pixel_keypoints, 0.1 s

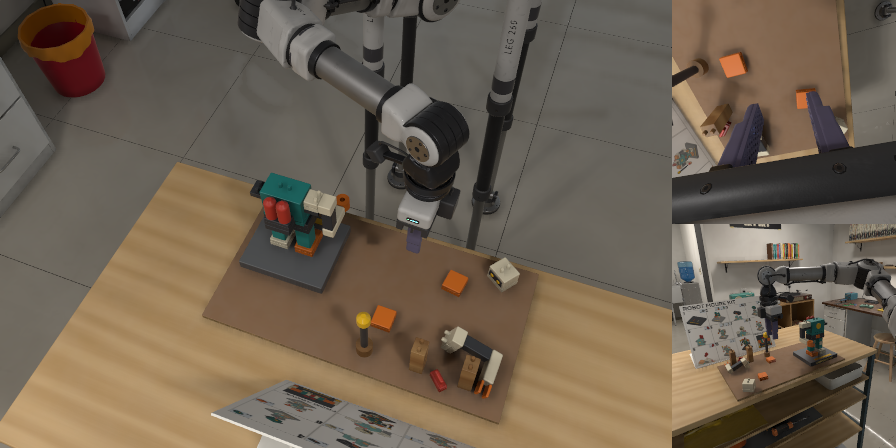R 129 12 1015, 1 56 83, 40 -76 51, 42. Base. Camera 1025, -5 -56 -82

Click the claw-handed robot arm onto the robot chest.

R594489504588584499602537499 B500500500
